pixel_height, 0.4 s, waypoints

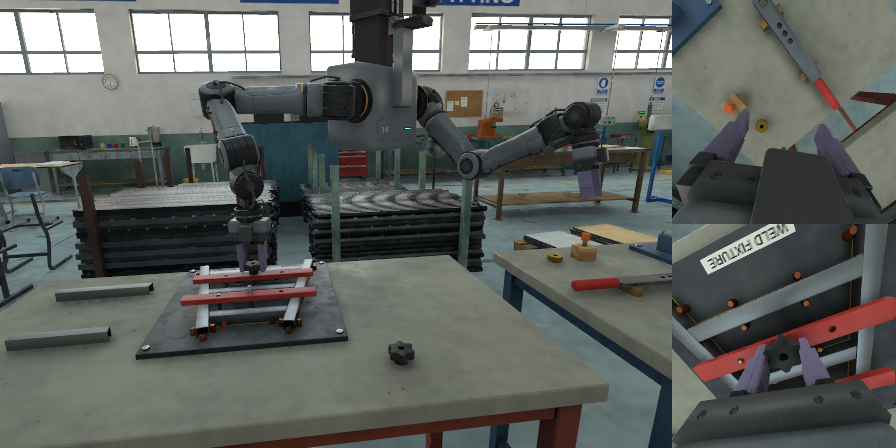R -218 350 936, 0 100 0, 100 0 -6, 42. L 678 200 1032, 13 97 -21, -68 -7 -73, 94. Base. Camera 409, -1 25 97, 100 2 0

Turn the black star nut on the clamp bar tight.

R252265059500558500516 L590193208 B500500500
